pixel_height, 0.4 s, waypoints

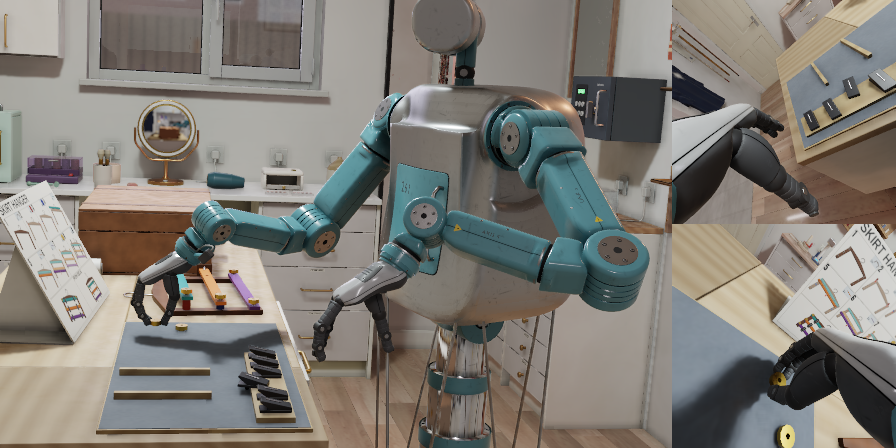R -330 484 1781, 0 100 0, -100 0 2, 17, tips 15 31 124, 24 63 125, 6 64 125. L 49 404 1374, 0 100 0, 91 0 41, 96, tips 15 12 123, 21 -106 124, 4 -106 125. Base. Camera 530, 1 15 99, 100 -5 0

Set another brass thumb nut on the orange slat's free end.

R156310061500500500485t500507498i499497499m500494498 L353346126 B500500500
